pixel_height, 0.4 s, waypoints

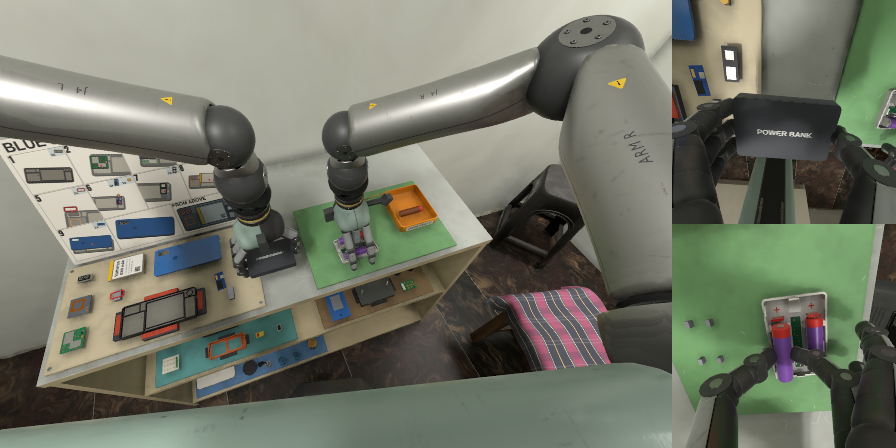R 39 584 383, 7 100 3, 32 1 -95, 10, tips 0 -16 144, 23 78 145, 0 13 145, -23 78 145. L -143 530 297, -1 100 -1, 94 1 33, 94, tips 0 57 145, 23 -54 147, 0 -55 147, -23 -55 147. Base. Camera 625, 0 81 58, 100 0 0

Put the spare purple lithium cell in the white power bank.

R351236034496500510490t500529484i500500500m500460473r500500500 L269255096500500500485t500465497i500521500m500520500r500520500 B500500500
